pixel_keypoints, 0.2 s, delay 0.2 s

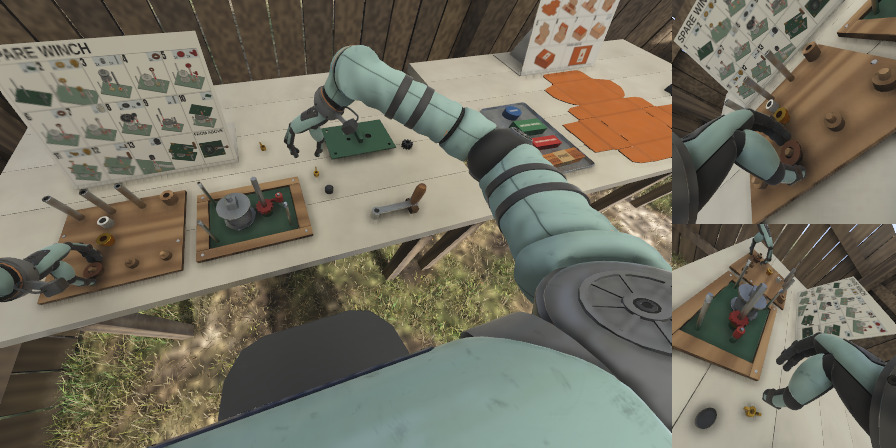R -71 -173 539, -3 50 87, -100 -7 0, 37, tips 12 14 104, 20 64 105, 5 64 105. L -510 95 467, -3 50 87, 36 81 -45, 40, tips 13 -13 105, 20 -66 105, 5 -67 105. Base. Camera 500, 4 -50 -87

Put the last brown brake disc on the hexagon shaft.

R465320500482393500456391500t500500500i500500500m500500500 L189531499254582507257552493t500492500i500507501m500507501 B500500500
